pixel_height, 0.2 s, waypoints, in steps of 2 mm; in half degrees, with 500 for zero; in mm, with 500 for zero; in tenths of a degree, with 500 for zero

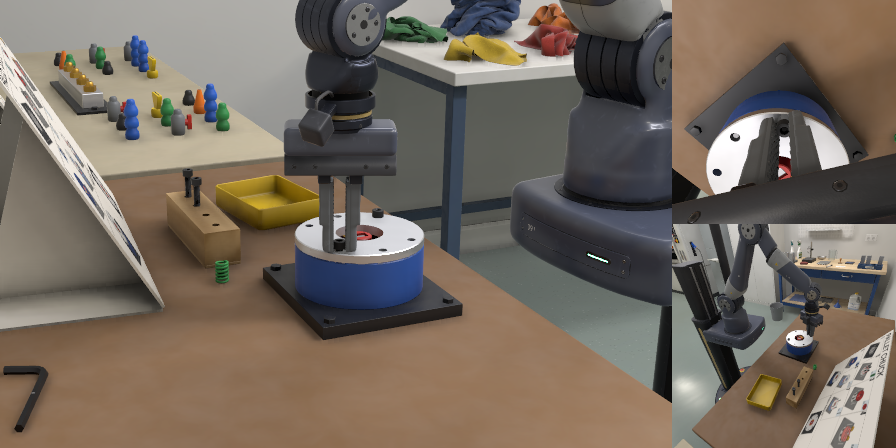R 5 381 1060, 0 100 -1, -100 0 -2, 12. Base. Camera 1329, 0 33 95, 100 0 0

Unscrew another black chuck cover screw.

R338237474501445500488 B500500500
